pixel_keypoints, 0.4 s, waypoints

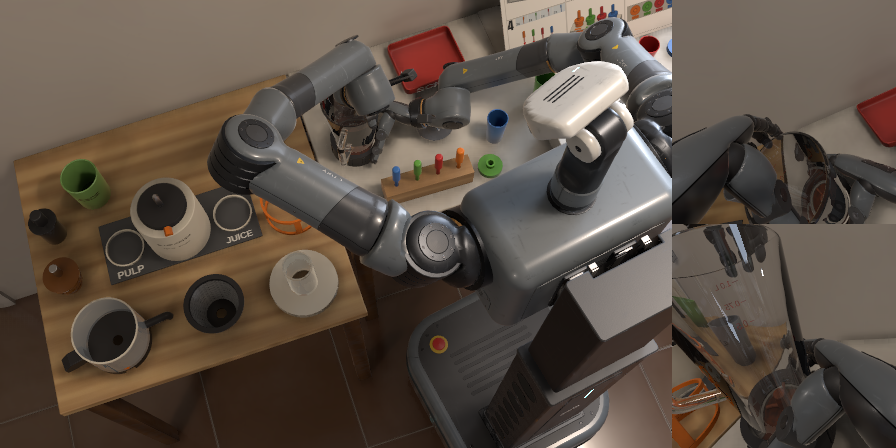R 39 -192 1791, -69 64 33, -61 -76 22, 96, tips 19 -23 118, 31 126 112, 6 101 123, -17 96 122. L 30 -246 1650, 10 36 93, 58 74 -34, 96, tips 18 22 118, 30 -111 119, 6 -112 120, -18 -103 117. Base. Camera 1629, -8 -37 -93

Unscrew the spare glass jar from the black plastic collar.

R556311500533397501501338501t499510504i500499501m500490500r501486500 L508270504535340505490296502t501462509i498514504m500510502r501513502 B500500500
